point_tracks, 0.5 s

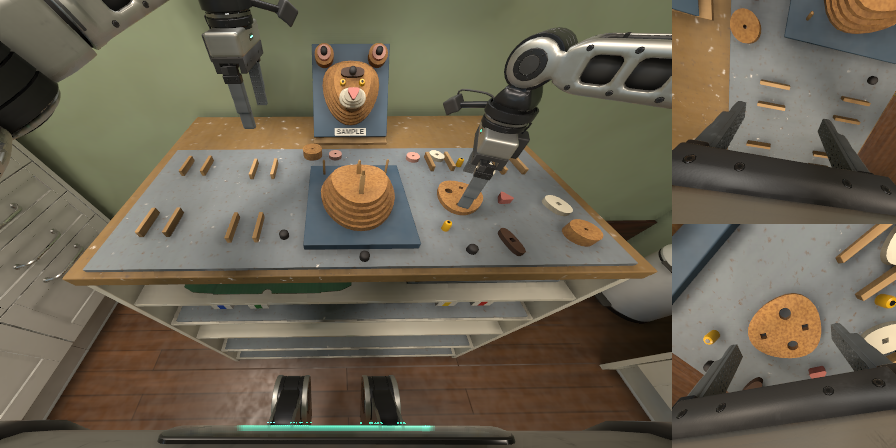R 270 -83 457, 0 65 76, 42 -69 59, 110. L -153 -218 425, 1 64 76, -1 76 -64, 90. Base. Head 0 50. Camera 351, 0 -64 -77
0: (500.6, 124.3, 0.365)
1: (464.5, 202.4, 0.419)
2: (469.4, 164.9, 0.495)
10: (231.1, 24.2, 0.333)
11: (246.6, 121.6, 0.389)
12: (260.7, 96.4, 0.460)
base: (0.000, 0.000, 0.000)
head: (0.001, 0.872)

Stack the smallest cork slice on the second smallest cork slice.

0: (500.7, 124.3, 0.365)
1: (464.6, 202.4, 0.419)
2: (469.5, 164.9, 0.495)
10: (229.6, 29.1, 0.339)
11: (244.6, 124.2, 0.396)
12: (258.4, 98.9, 0.467)
